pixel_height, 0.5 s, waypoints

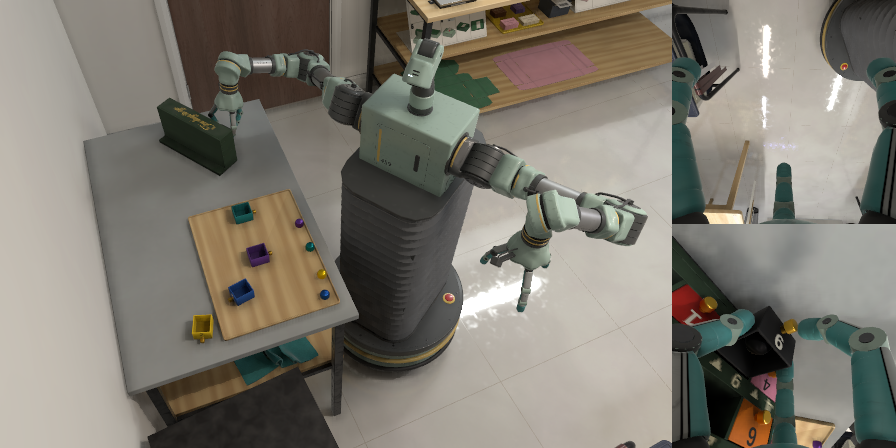R -359 1409 1527, -12 98 -16, 99 10 -14, 45, tips 0 -37 146, 20 11 144, -27 17 147. L 431 1157 759, 0 100 0, -83 0 56, 142, tips 0 82 147, 71 -41 147, -71 -41 147. Base. Camera 1467, 1 79 62, 100 -1 0

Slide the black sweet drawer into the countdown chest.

R225130056493500505484t500507498i500500500m506490497 L516275309500500500500 B500500500
